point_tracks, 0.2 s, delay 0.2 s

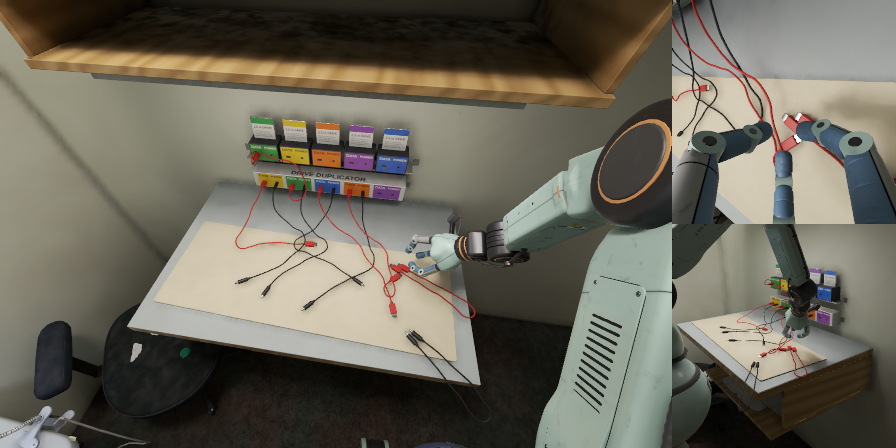R 216 90 765, -50 21 84, 59 80 15, 27, tips 0 -21 147, 19 11 147, -19 11 147. Base. Head 8 50. Camera 1554, 0 -64 -77
0: (450.5, 249.8, 0.664)
1: (408.9, 248.8, 0.762)
2: (418.2, 262.1, 0.769)
3: (0.000, -0.021, 0.147)
4: (0.019, 0.011, 0.147)
5: (-0.019, 0.011, 0.147)
base: (0.000, 0.000, 0.000)
head: (0.141, 0.871)

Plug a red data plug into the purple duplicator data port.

0: (465.0, 271.6, 0.684)
1: (419.1, 263.1, 0.769)
2: (426.2, 275.1, 0.786)
